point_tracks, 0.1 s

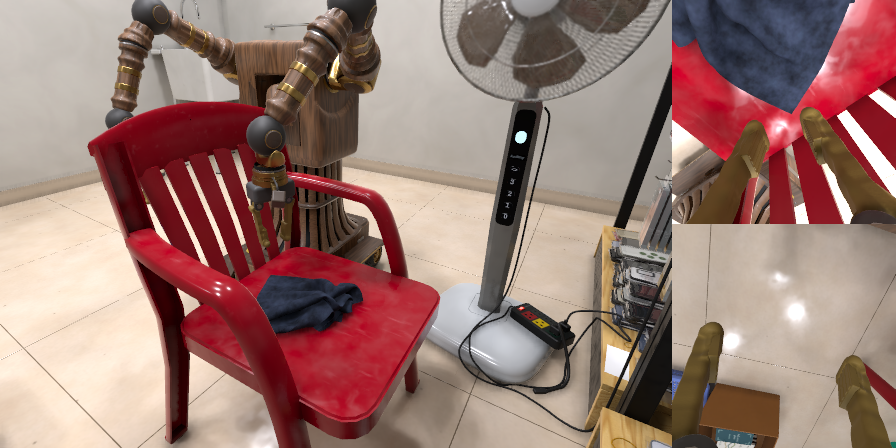R -577 -84 1065, 0 91 42, 83 23 -50, 100. L -129 25 766, 0 90 43, -83 24 -50, 30. Camera 826, 0 -91 -42
0: (128.2, 154.1, 1.014)
1: (127.0, 190.6, 1.096)
2: (149.9, 198.6, 1.035)
10: (269.3, 180.8, 0.714)
11: (262.9, 238.2, 0.753)
12: (284.7, 232.0, 0.778)

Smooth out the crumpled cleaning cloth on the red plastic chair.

0: (128.3, 154.1, 1.015)
1: (127.0, 190.6, 1.096)
2: (149.9, 198.6, 1.035)
10: (268.0, 202.2, 0.749)
11: (261.6, 256.2, 0.787)
12: (282.5, 249.8, 0.812)
